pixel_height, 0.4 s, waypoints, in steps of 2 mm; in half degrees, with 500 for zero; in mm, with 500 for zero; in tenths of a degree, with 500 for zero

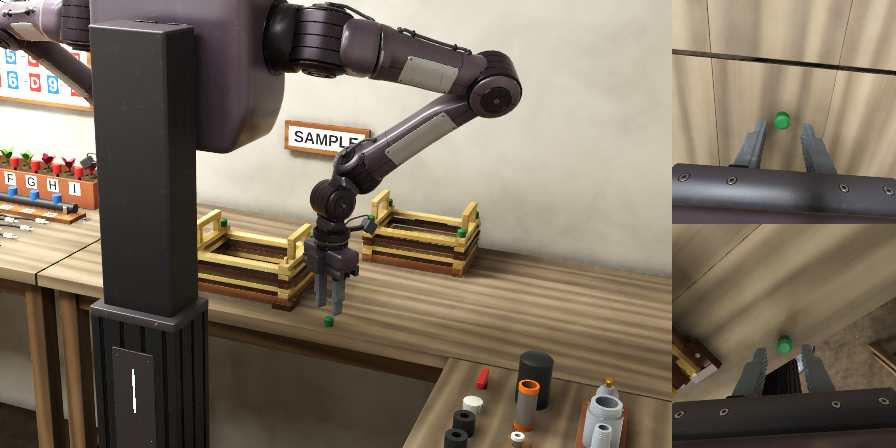R 12 691 1504, 0 100 0, 64 0 -77, 37. L -469 690 1899, 0 100 1, 34 -1 94, 37. Base. Camera 1535, 1 33 94, 100 -4 0

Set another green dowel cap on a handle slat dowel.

R328316409501499500500 L123225422 B500500500
